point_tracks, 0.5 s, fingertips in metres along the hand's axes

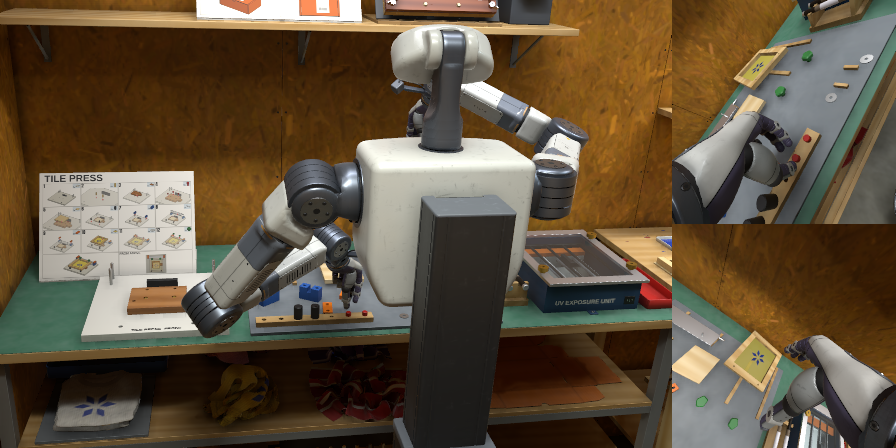R 211 -205 1855, -4 93 36, -17 -36 92, 96, tips 15 -12 123, 21 106 124, 4 106 125, -13 107 122, -28 104 102. L 33 189 1756, -3 94 35, -36 32 -88, 21, tips 15 -29 125, 24 -65 125, 6 -65 126, -10 -40 66, -22 -39 59. Base. Camera 869, 4 -93 -36
0: (419.4, 98.9, 1.812)
1: (422.0, 150.4, 1.802)
2: (410.0, 139.1, 1.908)
3 thumb: (0.015, -0.012, 0.123)
4 index: (0.021, 0.106, 0.124)
5 middle: (0.004, 0.106, 0.125)
6 ring: (-0.013, 0.107, 0.122)
7 little: (-0.028, 0.104, 0.102)
10: (350.5, 254.7, 1.714)
11: (345.6, 302.7, 1.738)
12: (351.3, 295.8, 1.774)
13 thumb: (0.015, -0.029, 0.125)
14 index: (0.024, -0.065, 0.125)
15 middle: (0.006, -0.065, 0.126)
16 ring: (-0.010, -0.040, 0.066)
17 little: (-0.022, -0.039, 0.059)
base: (0.000, 0.000, 0.000)

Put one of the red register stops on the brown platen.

0: (419.4, 98.8, 1.812)
1: (422.0, 150.3, 1.802)
2: (410.0, 139.0, 1.908)
10: (349.9, 264.4, 1.721)
11: (344.9, 312.0, 1.746)
12: (350.5, 304.7, 1.783)
16 ring: (-0.010, -0.041, 0.065)
17 little: (-0.021, -0.039, 0.059)
